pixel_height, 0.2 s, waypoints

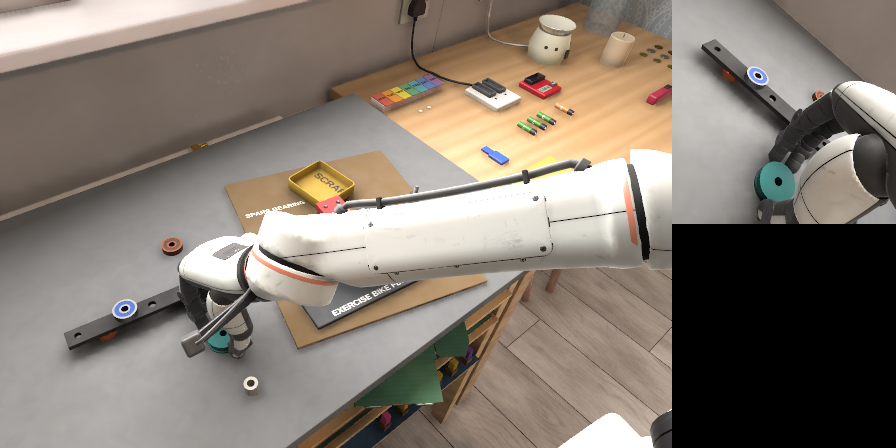R -116 620 402, -1 100 0, -67 0 74, 41, tips 21 32 177, 34 95 178, 9 95 178, -14 57 94, -30 55 84. Base. Camera 641, 5 70 71, 100 -7 0

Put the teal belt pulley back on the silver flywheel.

R221329020500500500484t501509498i500497500m500497499r500500497l501501499 B500500500
